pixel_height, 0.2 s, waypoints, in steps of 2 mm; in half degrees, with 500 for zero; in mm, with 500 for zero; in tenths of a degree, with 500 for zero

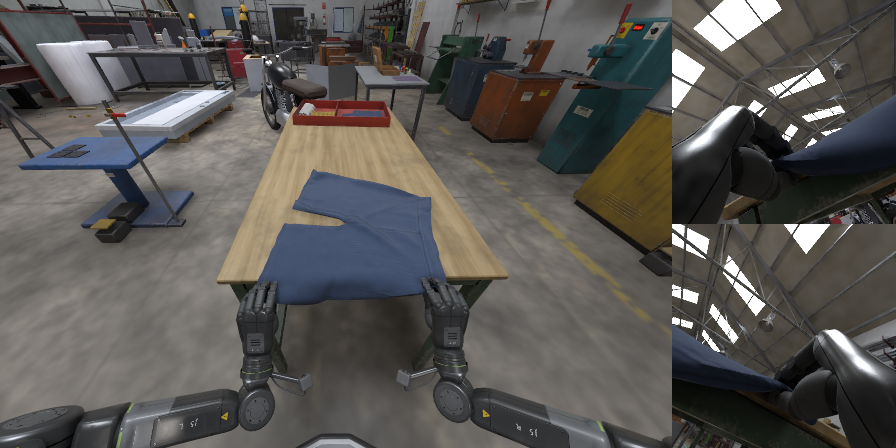R 223 472 310, -2 7 100, 0 -100 7, 0, tips 16 36 125, 22 50 126, 4 50 127, -13 48 122, -28 51 110. L -152 478 300, -2 7 100, 1 100 -7, 6, tips 15 -34 125, 21 -56 126, 4 -56 126, -12 -54 122, -28 -51 110. Base. Camera 1274, 0 66 75, 100 0 0

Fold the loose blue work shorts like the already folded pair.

R426284400t506546473i496474486m501487491r500500500l501498500 L271290399500500500494t500494500i500506500m500506500r500506499l500502500
